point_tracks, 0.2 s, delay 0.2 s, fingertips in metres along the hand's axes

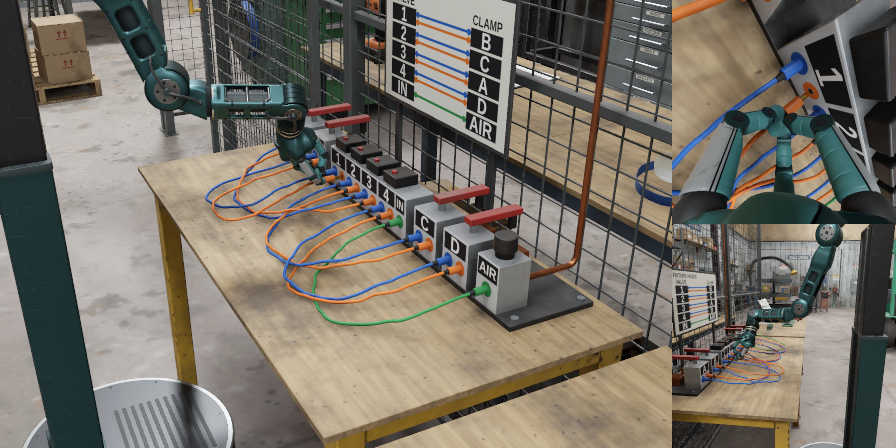R -36 -114 1885, 49 64 59, 77 0 -64, 4, tips 0 -9 152, -10 -6 134, -10 6 152. Base. Camera 1605, -2 -90 -44
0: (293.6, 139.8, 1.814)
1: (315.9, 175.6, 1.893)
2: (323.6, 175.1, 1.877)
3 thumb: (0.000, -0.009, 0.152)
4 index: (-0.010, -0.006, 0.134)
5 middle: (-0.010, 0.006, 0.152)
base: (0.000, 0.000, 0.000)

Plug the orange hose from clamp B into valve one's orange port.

0: (298.1, 138.7, 1.819)
1: (320.6, 174.5, 1.896)
2: (327.0, 174.2, 1.883)
3 thumb: (0.000, 0.006, 0.143)
4 index: (-0.009, -0.005, 0.133)
5 middle: (0.007, -0.004, 0.140)
